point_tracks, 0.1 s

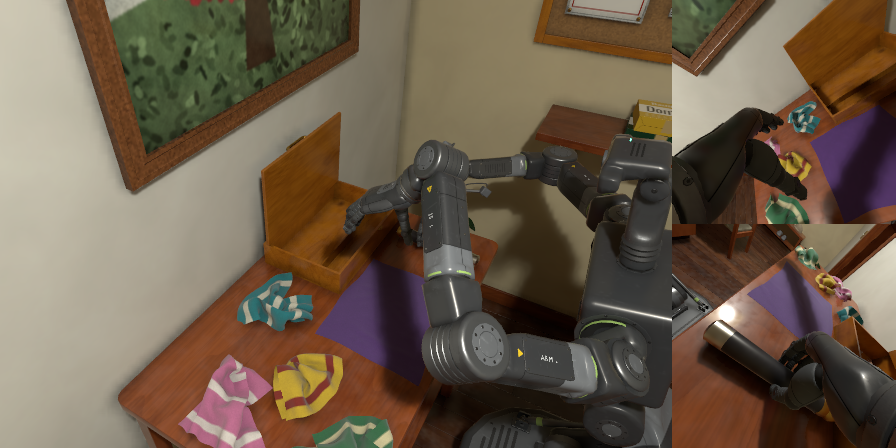R 302 61 1459, 0 78 62, -51 54 -68, 32, tips 16 22 124, 21 69 126, 4 69 125, -13 68 121, -28 86 109. L 91 15 994, 0 79 62, 88 29 -37, 96, tips 15 12 123, 21 -106 124, 4 -106 125, -13 -107 122, -28 -104 102. Camera 982, 0 -78 -62
0: (442.0, 211.1, 1.385)
1: (439.7, 238.5, 1.477)
2: (433.3, 248.4, 1.441)
3: (0.016, 0.022, 0.124)
4: (0.021, 0.069, 0.126)
5: (0.004, 0.069, 0.125)
6: (-0.013, 0.068, 0.121)
7: (-0.028, 0.086, 0.109)
10: (383.8, 180.5, 0.920)
11: (407.0, 238.9, 0.972)
12: (354.5, 221.9, 1.015)
13: (0.015, 0.012, 0.123)
14: (0.021, -0.106, 0.124)
15: (0.004, -0.106, 0.125)
16: (-0.013, -0.107, 0.122)
17: (-0.028, -0.104, 0.102)

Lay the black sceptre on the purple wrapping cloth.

0: (442.4, 206.1, 1.365)
1: (439.5, 235.7, 1.452)
2: (434.2, 242.6, 1.427)
3: (0.016, 0.048, 0.117)
4: (0.020, 0.054, 0.122)
5: (0.004, 0.061, 0.123)
6: (-0.012, 0.065, 0.120)
7: (-0.028, 0.085, 0.109)
10: (384.0, 180.5, 0.919)
11: (407.2, 238.9, 0.972)
12: (354.6, 221.9, 1.015)
